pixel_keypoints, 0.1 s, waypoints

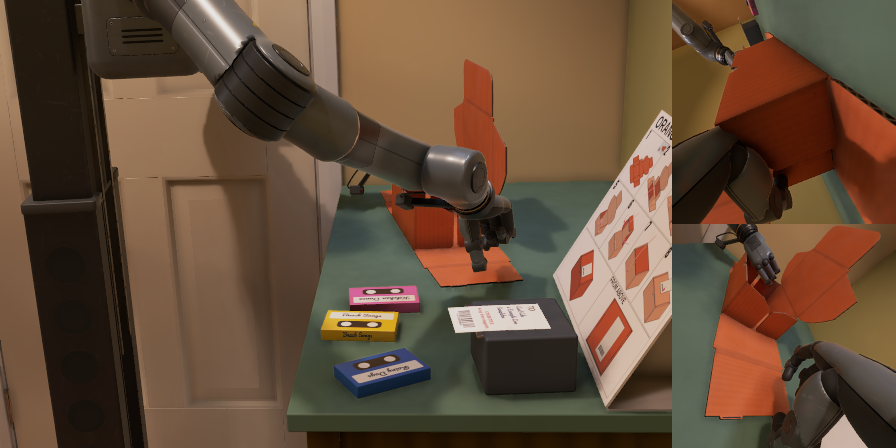R 237 53 1452, 23 88 41, 40 -47 79, 25, tips 17 18 107, 27 75 109, 6 44 75, -13 40 67. L 223 -87 1800, 95 19 24, -20 -20 96, 0, tips 15 -37 107, 24 -50 108, 6 -45 64, -14 -43 56. Base. Camera 544, -4 -95 -31

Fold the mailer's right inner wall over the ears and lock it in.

R638446501647561499656538502t500500502i500500500m500500501r500500500 L555422503611436502614439502t506484490i499514489m500500500r500500500 B500500500
